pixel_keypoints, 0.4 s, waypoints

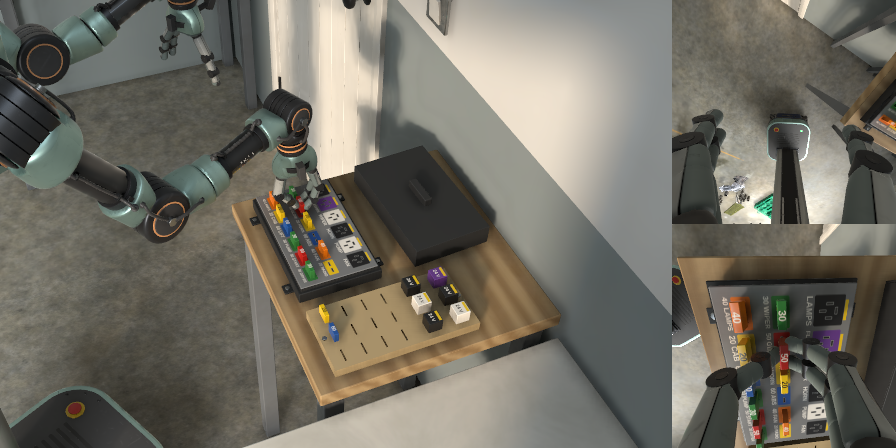R -73 -46 1740, 7 68 73, 91 -34 22, 2, tips 0 -10 144, 12 9 146, -12 8 146. L -306 -336 1807, -1 70 71, 75 47 -46, 126, tips 0 75 145, 12 -74 147, -12 -74 147. Base. Camera 1243, 1 -70 -71

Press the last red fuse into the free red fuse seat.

R457406504460472505466468504t500539470i500467479m500467478 L349187500 B500500500
